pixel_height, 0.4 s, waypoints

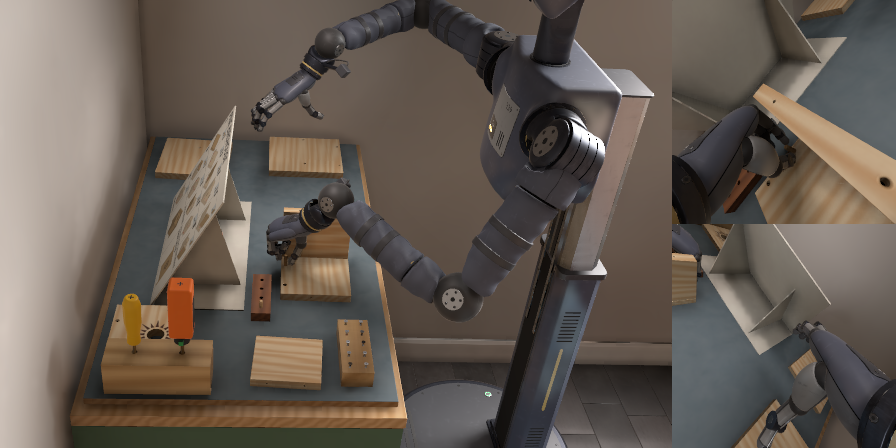R -46 885 1750, 0 100 0, -87 0 -49, 96, tips 15 -36 106, 21 129 107, 4 130 108, -12 131 105, -30 124 85. L -33 1036 1419, -2 100 4, 94 4 -34, 5, tips 15 -32 124, 16 -62 125, 7 -42 70, -10 -42 63, -21 -39 57. Base. Camera 1093, 4 55 83, 100 -8 0

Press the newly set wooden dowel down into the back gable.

R289126207t500500500i500499501m500500500r500500500l499501499 L284253064500500500501t500500500i500501500m500499504r500501502l500500502 B500500500
